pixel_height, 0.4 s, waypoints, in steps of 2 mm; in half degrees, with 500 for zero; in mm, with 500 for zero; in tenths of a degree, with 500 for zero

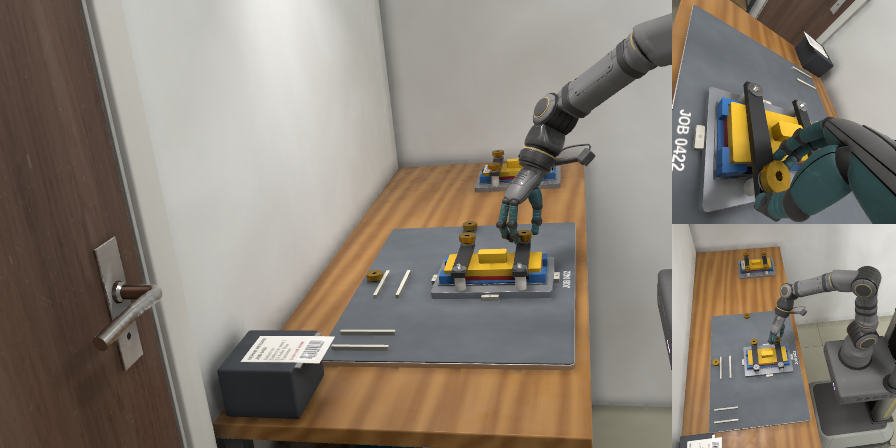R 267 503 1339, 2 100 1, -86 2 -50, 35, tips 13 15 105, 20 63 106, 6 63 105. Base. Camera 1338, -4 31 95, 99 14 0

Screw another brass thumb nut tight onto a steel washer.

R523232418499384501501t500500500i500500500m500500500 B500500500
